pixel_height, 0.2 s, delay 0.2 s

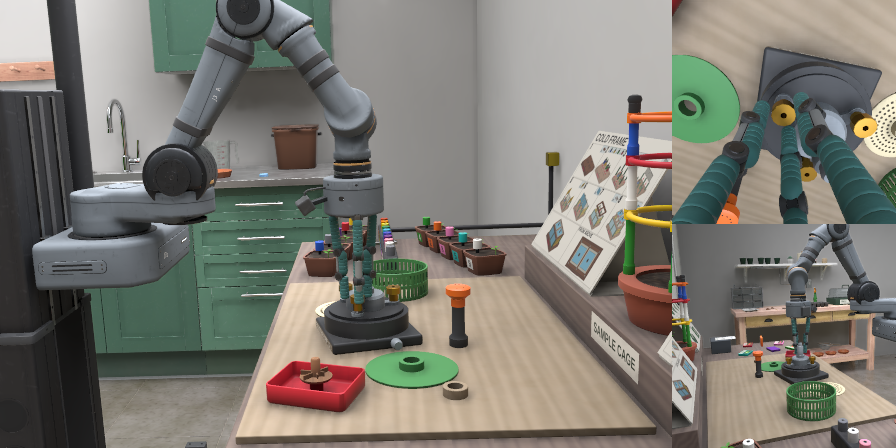R 23 330 1163, 0 100 0, -91 0 41, 30. Base. Camera 439, -1 18 98, 100 4 0

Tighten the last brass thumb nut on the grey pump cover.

R356291108500486500489 B500500500
